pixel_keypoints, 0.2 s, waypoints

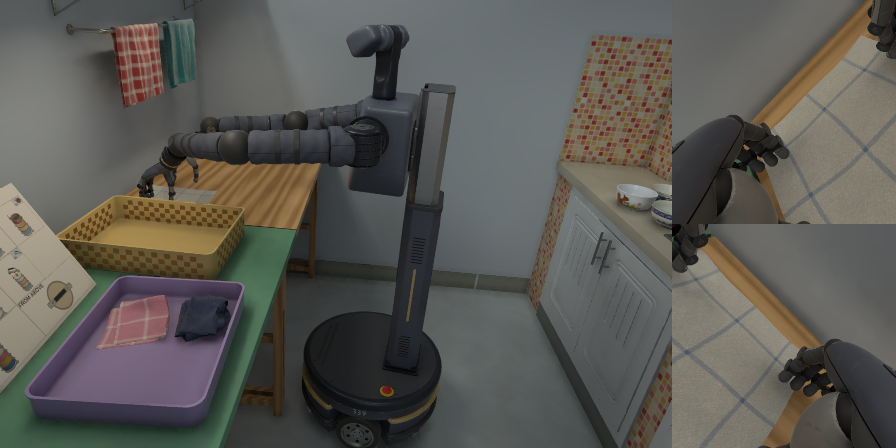R -563 -168 1748, -6 90 43, -99 -1 -11, 64, tips 15 7 124, 21 86 125, 4 86 125, -13 87 122, -28 89 109. L -586 -94 1575, -6 90 43, 95 18 -25, 64, tips 15 -8 124, 21 -86 125, 4 -86 125, -13 -87 122, -28 -89 109. Base. Camera 679, 5 -90 -43

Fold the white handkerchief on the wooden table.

R345386500361433500335432499t500500500i500500500m500500500r500500500l500499500 L321409504336464504316457504t500499500i500501500m500500500r500499500l500500500
